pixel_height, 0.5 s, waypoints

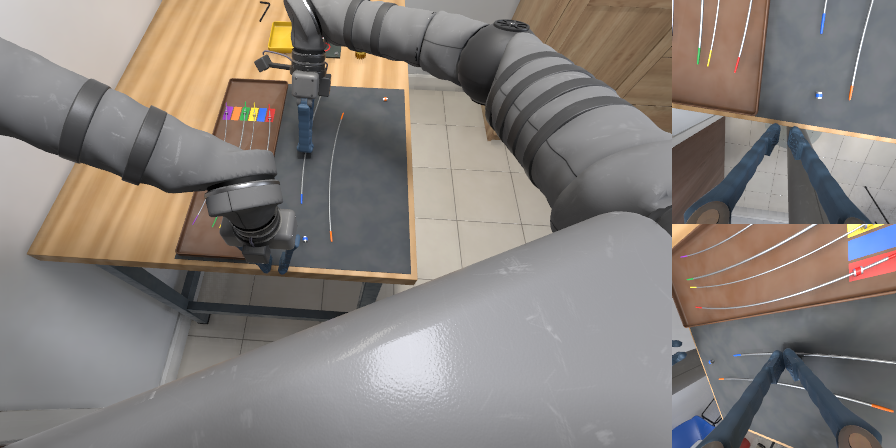R -68 577 499, -9 91 -40, 7 40 91, 0. L -110 565 218, -1 100 0, 100 1 -7, 13. Camera 605, 0 89 46, 100 0 0

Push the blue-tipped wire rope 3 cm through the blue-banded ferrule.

R305138028499500494501 L283268033499500499500
